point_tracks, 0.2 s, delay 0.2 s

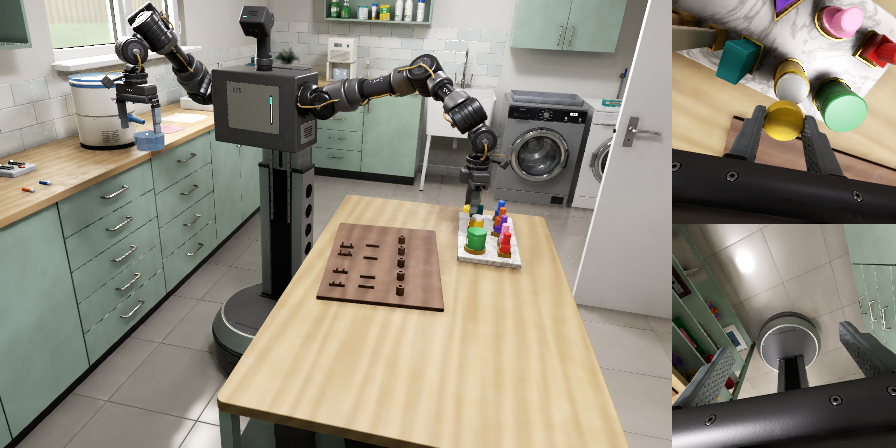R -565 -282 1450, -3 92 40, -92 -19 35, 110. L 402 -51 1495, -5 91 40, 1 40 -91, 38. Base. Camera 665, 3 -92 -40
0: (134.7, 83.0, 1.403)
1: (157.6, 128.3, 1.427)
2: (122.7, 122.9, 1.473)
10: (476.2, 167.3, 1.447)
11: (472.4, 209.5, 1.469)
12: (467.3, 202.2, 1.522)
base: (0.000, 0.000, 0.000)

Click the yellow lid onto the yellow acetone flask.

0: (134.5, 83.1, 1.402)
1: (157.5, 128.4, 1.427)
2: (122.6, 123.0, 1.473)
10: (484.5, 167.8, 1.446)
11: (480.9, 209.5, 1.471)
12: (476.2, 203.5, 1.516)
